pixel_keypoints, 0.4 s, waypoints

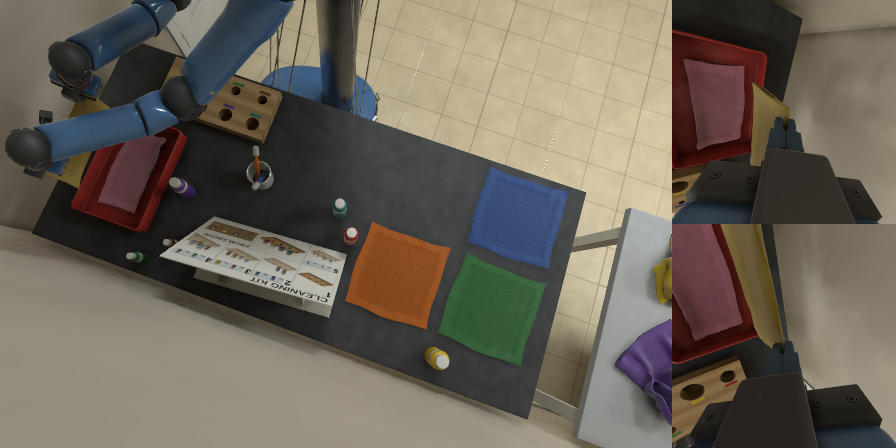R -656 -337 1016, -47 0 88, -83 -34 -44, 4. L -715 -150 983, -47 0 88, -83 -34 -44, 5. Base. Camera 1188, 0 -18 -98

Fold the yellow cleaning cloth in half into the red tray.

R251294540258317534252312538 L216406542220414539228418535 B500500500
